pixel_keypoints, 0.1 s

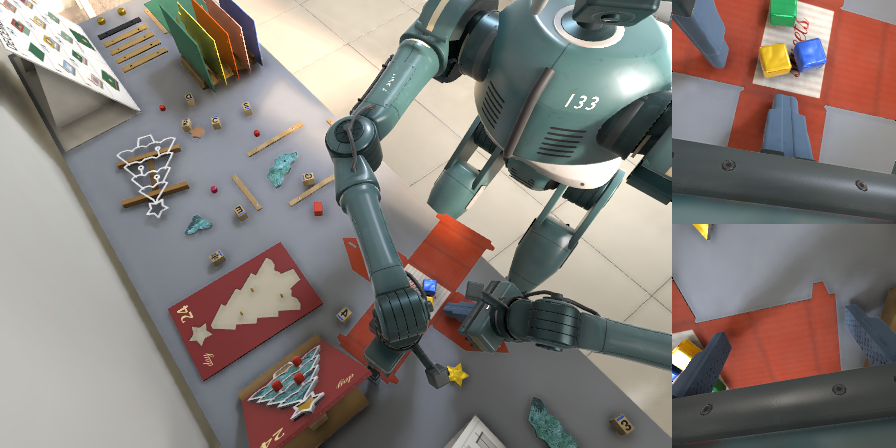R 103 220 788, 8 48 87, -64 70 -32, 110. L 210 156 822, -44 8 89, 63 -69 37, 0. Base. Camera 816, -6 -50 -86

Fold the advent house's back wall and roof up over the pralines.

R560663507578648506534735506 L664639510618622510611637508 B500500500
